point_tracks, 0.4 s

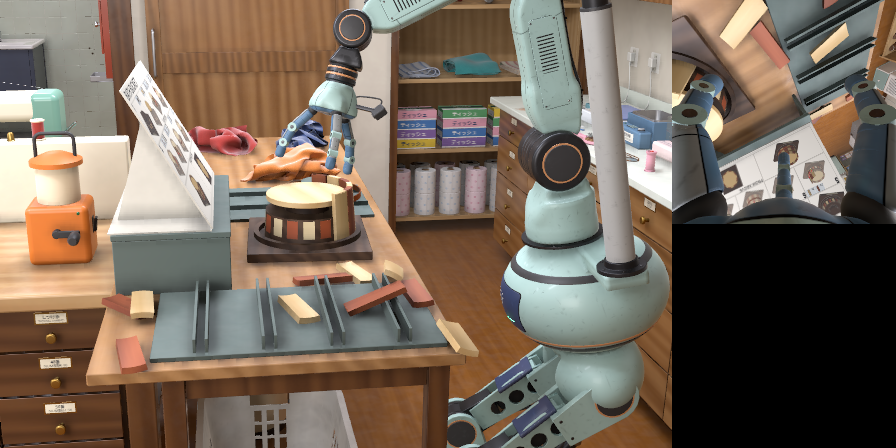R -31 -121 1706, -25 97 5, -67 -14 -73, 142, tips 0 -80 146, 69 40 147, -69 40 147. Base. Camera 633, 0 -95 -30
0: (334.6, 97.8, 1.701)
1: (347.1, 167.1, 1.765)
2: (288.5, 150.9, 1.648)
3: (0.000, -0.080, 0.146)
4: (0.069, 0.040, 0.147)
5: (-0.069, 0.040, 0.147)
base: (0.000, 0.000, 0.000)

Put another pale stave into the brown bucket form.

0: (326.5, 112.3, 1.585)
1: (352.5, 180.2, 1.657)
2: (279.2, 177.7, 1.559)
4: (0.068, 0.039, 0.146)
5: (-0.068, 0.039, 0.146)
